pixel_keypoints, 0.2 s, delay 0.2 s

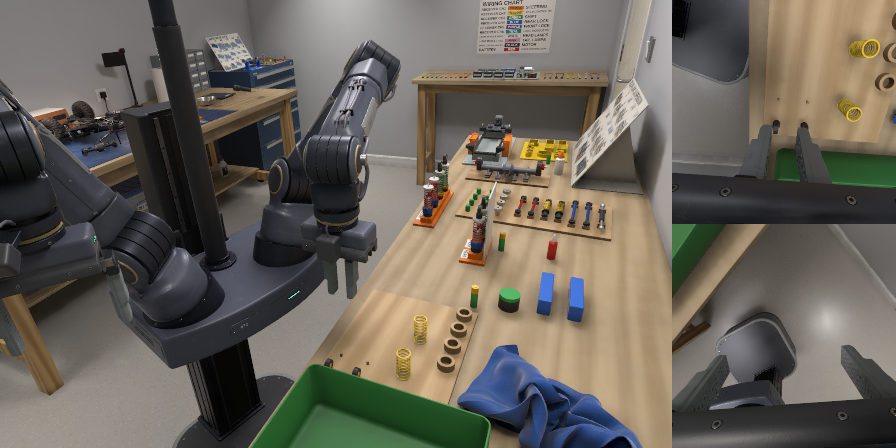R -321 125 542, 8 89 46, -91 24 -33, 110. L 10 106 738, 6 89 46, 89 15 -43, 24. Base. Camera 589, -7 -89 -45

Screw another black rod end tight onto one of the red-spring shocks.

R199524499293627500176678500 L485566484502663484479653484 B500500500
